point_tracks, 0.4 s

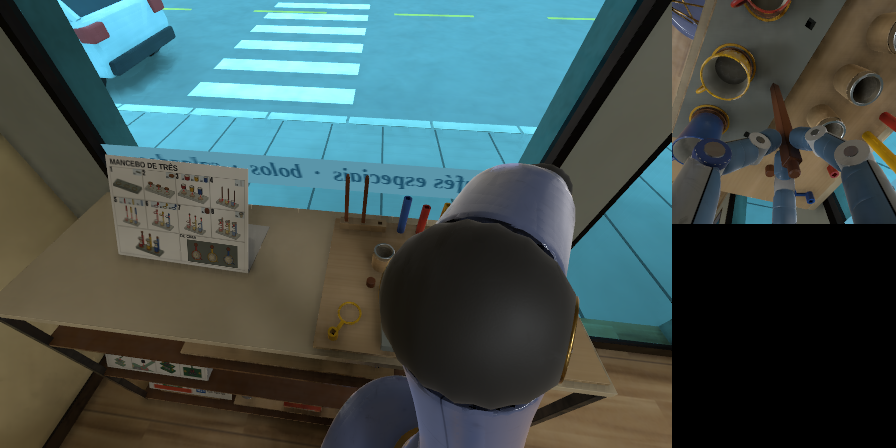R 287 98 599, 3 57 82, 12 -81 57, 10, tips 0 -11 146, 12 7 148, -12 7 148. Base. Camera 699, 0 -70 -72
0: (495.9, 239.6, 0.501)
1: (472.4, 276.2, 0.590)
2: (470.2, 263.3, 0.607)
3: (0.000, -0.011, 0.146)
4: (0.012, 0.007, 0.148)
5: (-0.012, 0.007, 0.148)
base: (0.000, 0.000, 0.000)

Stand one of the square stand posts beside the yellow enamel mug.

0: (496.0, 239.3, 0.500)
1: (472.6, 276.8, 0.589)
2: (470.1, 262.4, 0.608)
3: (0.000, -0.013, 0.146)
4: (0.013, 0.008, 0.148)
5: (-0.013, 0.008, 0.148)
